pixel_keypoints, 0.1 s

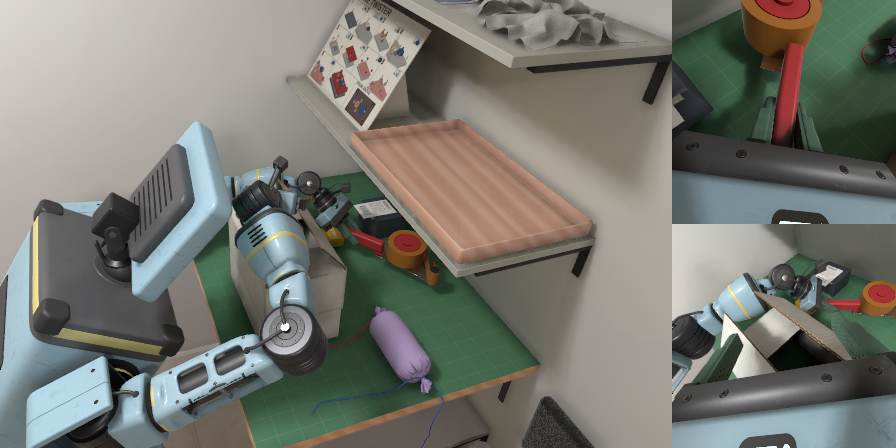R -125 -62 1314, 16 -10 98, 97 17 -14, 110. L 59 38 1622, 66 74 14, -48 56 -68, 22. Base. Camera 1861, 7 -81 -58

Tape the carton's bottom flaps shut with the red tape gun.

R432464500 L482448492509498498513490487 B500500500
